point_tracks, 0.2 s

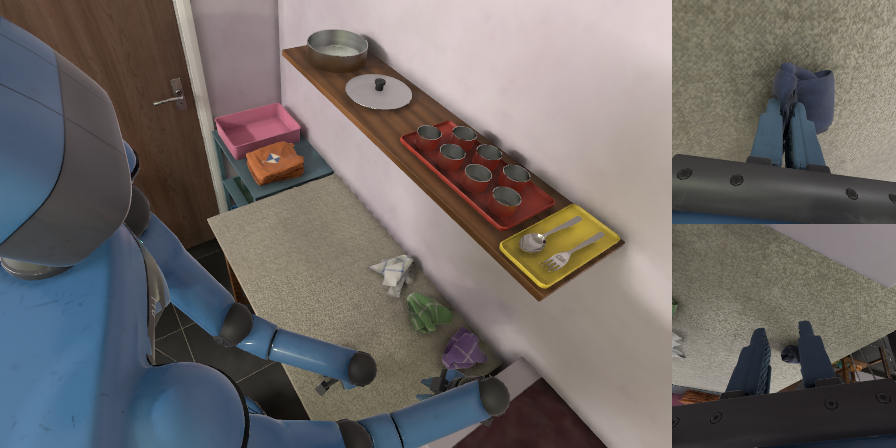R 231 430 995, -41 33 85, -43 76 -50, 29. L 7 414 1110, -23 33 91, -36 -90 24, 10. Base. Camera 1147, 7 -66 -75
0: (456.1, 392.2, 0.893)
1: (427.6, 380.9, 1.008)
2: (421.6, 399.5, 0.983)
10: (348.5, 367.4, 1.000)
11: (335.6, 361.7, 1.114)
12: (339.4, 372.2, 1.107)
base: (0.000, 0.000, 0.000)

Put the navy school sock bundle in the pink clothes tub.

0: (456.1, 392.2, 0.893)
1: (427.6, 380.9, 1.008)
2: (421.6, 399.6, 0.983)
10: (348.7, 363.7, 0.993)
11: (336.1, 359.6, 1.105)
12: (339.3, 368.5, 1.099)
